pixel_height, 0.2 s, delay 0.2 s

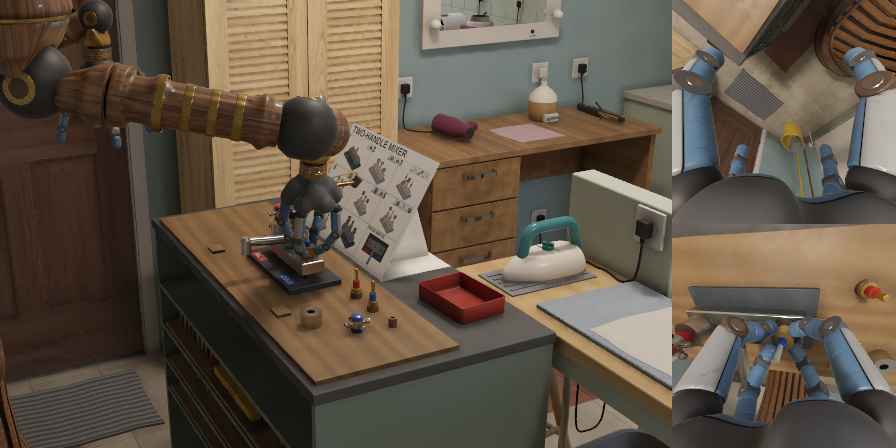R -67 781 1969, -8 98 16, -34 12 -93, 30, tips 0 -26 180, 24 -1 177, -1 24 178, -26 -2 180. L -577 601 2293, 0 100 0, 43 0 -90, 195, tips 0 110 179, 110 0 179, 0 -110 179, -110 0 179. Base. Camera 884, 0 35 94, 100 1 0

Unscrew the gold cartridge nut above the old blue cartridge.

R307243107501508502512t500494499i508500501m500505500r494501499 L105130283500500500500 B500500500
